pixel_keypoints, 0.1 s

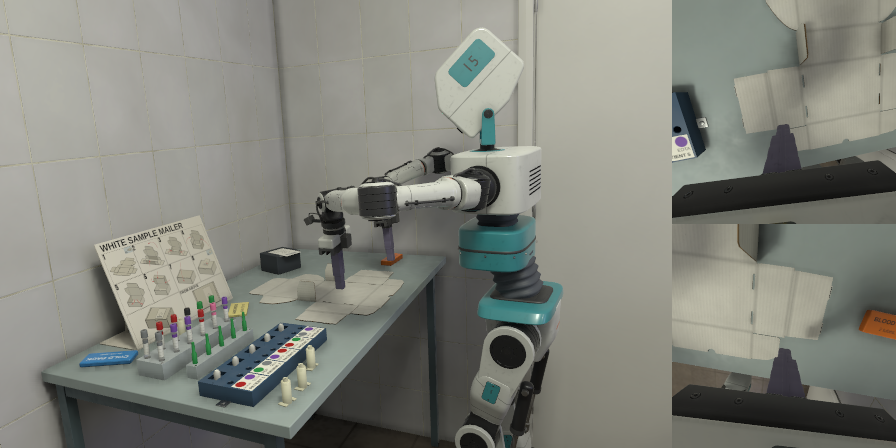R 195 118 1834, 13 99 9, 43 -14 89, 0. L 13 179 1526, 11 95 31, 41 -32 85, 0. Base. Camera 559, -6 -98 -19

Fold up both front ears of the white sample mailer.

R552507500556557502558555502 L510541486514598481511601481 B500500500
